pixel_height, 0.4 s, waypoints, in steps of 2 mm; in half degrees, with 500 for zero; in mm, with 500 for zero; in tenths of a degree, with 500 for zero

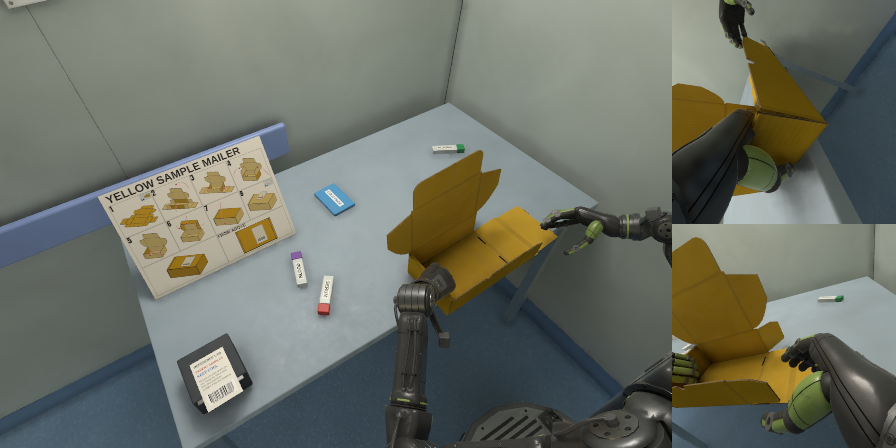R 525 812 641, -80 54 -25, -36 -12 92, 73, tips 15 3 124, 21 91 125, 4 91 125, -12 92 121, -28 93 108. L 196 888 542, -15 88 45, -88 9 -47, 4, tips 12 -37 124, 20 -56 124, 4 -56 123, -13 -55 122, -27 -58 109. Base. Camera 1687, -4 75 66, 100 5 0

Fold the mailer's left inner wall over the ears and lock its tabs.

R556236437500500500501t500500500i500500500m500500500r500500500l500500500 L428290400491499500502t500502500i500498500m500498500r500498500l500498500 B500500500
